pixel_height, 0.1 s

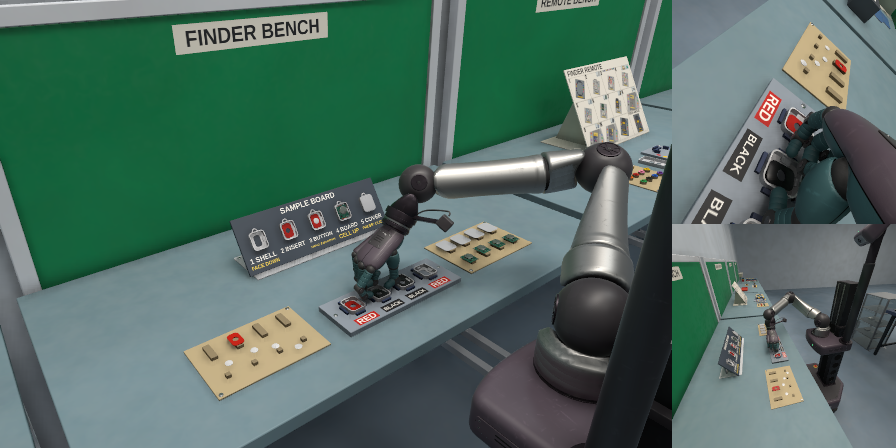R 75 611 878, 0 100 0, -80 0 -61, 20, tips 16 21 107, 17 69 108, 6 43 74, -10 40 66, -21 39 60. Base. Camera 625, -1 46 89, 100 1 0

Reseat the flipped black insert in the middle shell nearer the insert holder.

R376294014500500500497t500503499i500498499m500500498r500500499l500500498 B500500500
